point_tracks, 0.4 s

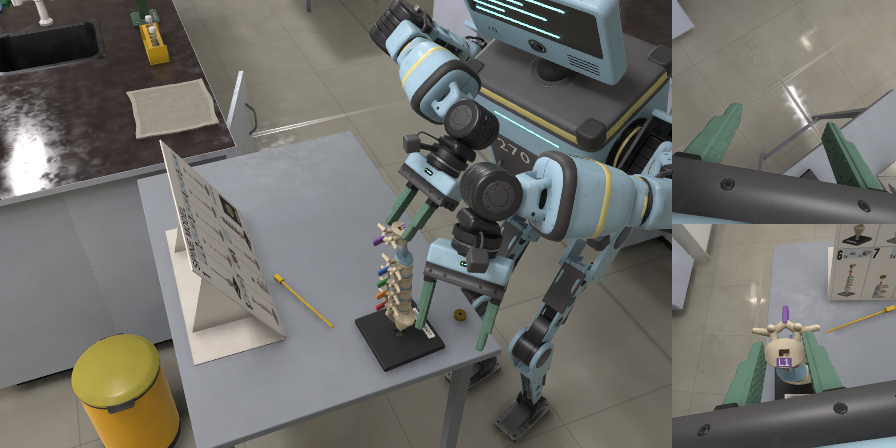R 112 4 1100, -54 81 24, -55 -56 62, 36. L 165 152 909, -21 94 26, -90 -29 34, 78. Base. Camera 1057, -2 -74 -67
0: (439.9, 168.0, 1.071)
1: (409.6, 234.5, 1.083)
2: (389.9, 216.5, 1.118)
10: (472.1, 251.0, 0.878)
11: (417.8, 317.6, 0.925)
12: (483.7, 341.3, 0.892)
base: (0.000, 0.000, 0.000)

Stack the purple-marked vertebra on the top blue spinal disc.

0: (445.5, 170.5, 1.078)
1: (408.9, 230.6, 1.101)
2: (401.9, 224.2, 1.113)
10: (472.4, 250.6, 0.878)
11: (418.0, 317.3, 0.926)
12: (483.9, 340.9, 0.893)
